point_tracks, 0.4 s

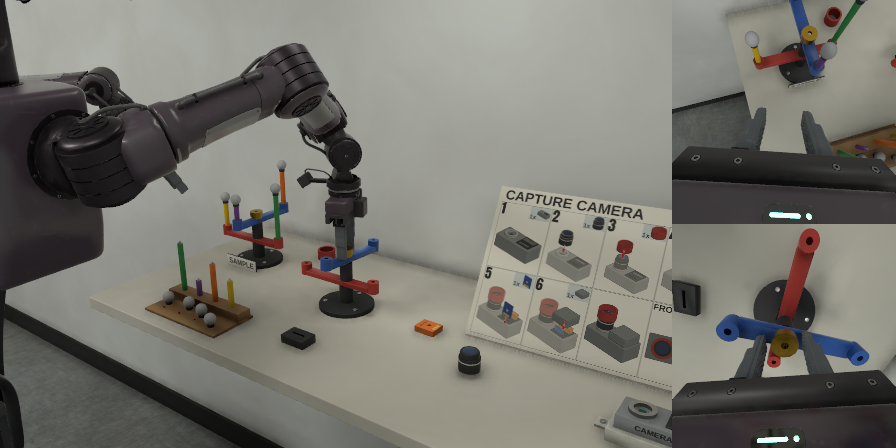R 20 53 1381, 3 94 33, 31 -32 90, 42. L -372 -91 1559, 47 70 54, 53 26 -80, 42. Base. Camera 1483, -3 -94 -33
0: (343.0, 193.2, 1.342)
1: (340.1, 253.7, 1.354)
2: (348.9, 243.1, 1.409)
10: (145.3, 145.4, 1.494)
11: (181.7, 187.1, 1.534)
12: (172.8, 181.4, 1.584)
base: (0.000, 0.000, 0.000)

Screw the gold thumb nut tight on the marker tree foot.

0: (343.2, 193.0, 1.342)
1: (343.9, 249.9, 1.372)
2: (345.0, 246.3, 1.391)
10: (145.1, 145.5, 1.494)
11: (181.6, 187.1, 1.534)
12: (172.7, 181.4, 1.584)
